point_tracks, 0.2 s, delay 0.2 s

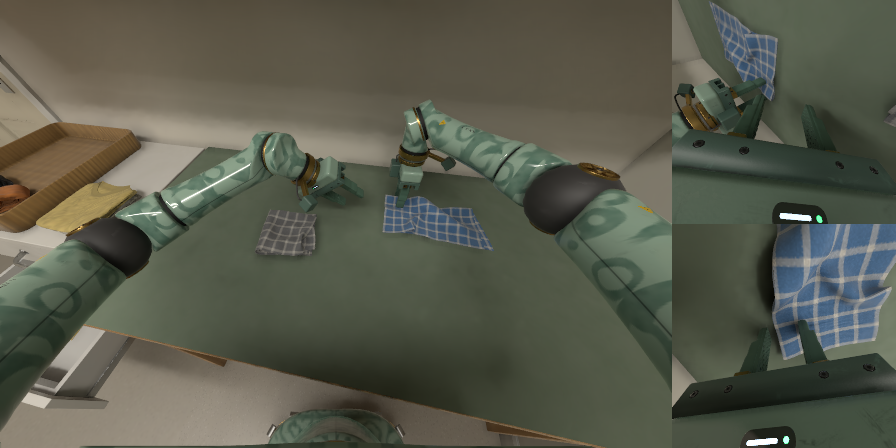R 181 -74 634, -2 68 74, -12 73 -67, 37. L 34 -68 554, 72 31 62, -69 24 68, 50. Base. Head 0 50. Camera 1252, 0 -64 -77
0: (410.1, 159.3, 0.546)
1: (398.1, 190.5, 0.653)
2: (399.5, 203.6, 0.615)
10: (310.6, 173.9, 0.480)
11: (338.9, 200.0, 0.578)
12: (359.6, 190.8, 0.530)
base: (0.000, 0.000, 0.000)
head: (0.000, 0.874)

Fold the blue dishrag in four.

0: (409.8, 160.3, 0.548)
1: (398.1, 192.7, 0.651)
2: (399.2, 203.4, 0.619)
10: (310.7, 173.9, 0.480)
11: (339.0, 200.0, 0.578)
12: (359.7, 190.8, 0.531)
base: (0.000, 0.000, 0.001)
